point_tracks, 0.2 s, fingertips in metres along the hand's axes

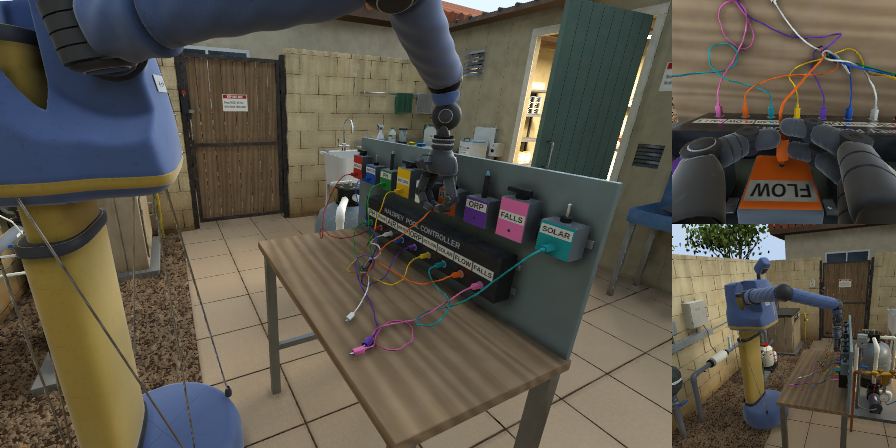R 288 -40 990, -2 94 33, -40 -31 86, 3, tips 0 -16 158, 15 5 160, -15 14 161. Base. Camera 550, 2 -94 -33
0: (438.7, 168.4, 0.950)
1: (436.1, 210.3, 0.980)
2: (431.1, 208.2, 1.000)
3 thumb: (0.000, -0.016, 0.158)
4 index: (0.015, 0.005, 0.160)
5 middle: (-0.015, 0.014, 0.161)
base: (0.000, 0.000, 0.000)

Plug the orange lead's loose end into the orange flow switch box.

0: (440.4, 167.7, 0.953)
1: (437.6, 209.4, 0.984)
2: (433.1, 207.6, 1.001)
3 thumb: (0.000, 0.000, 0.149)
4 index: (0.015, -0.007, 0.153)
5 middle: (-0.015, -0.001, 0.153)
